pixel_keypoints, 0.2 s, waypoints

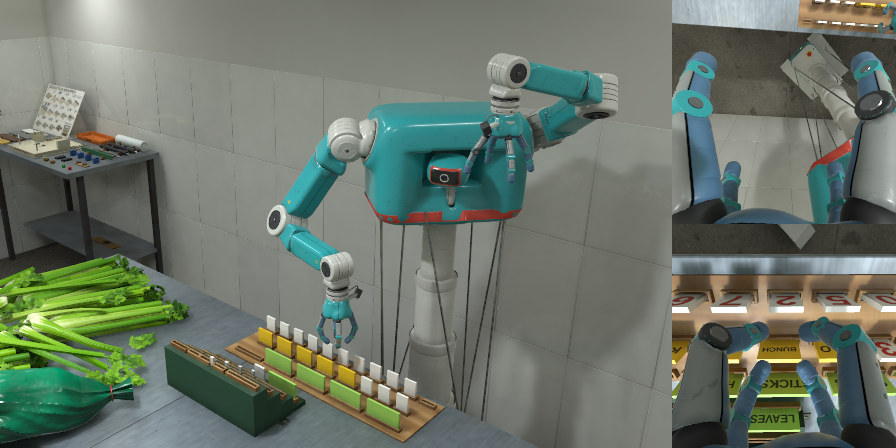R 3 311 1898, 0 94 35, 8 34 -94, 38, tips 0 -26 123, 25 0 123, 0 26 123, -26 0 123. L 362 -124 1564, -1 93 36, -99 4 -13, 126, tips 0 73 123, 73 0 123, 0 -73 123, -73 0 123. Base. Camera 1063, 1 -93 -36

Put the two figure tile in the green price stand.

R504619511503671509505685513t500505500i495500500m500496500r505500500 L666336500 B500500500
